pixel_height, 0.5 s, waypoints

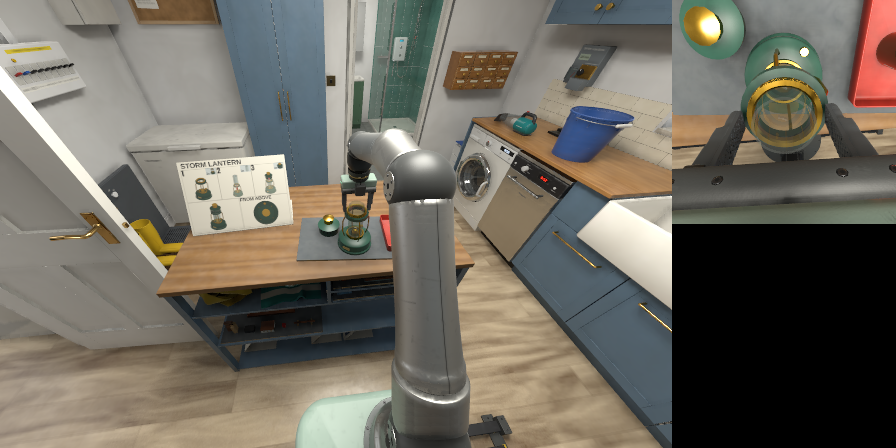R 74 486 636, 1 100 0, 99 -1 11, 76. Camera 676, 0 66 75, 100 0 0

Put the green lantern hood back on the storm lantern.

R355199221500499501499
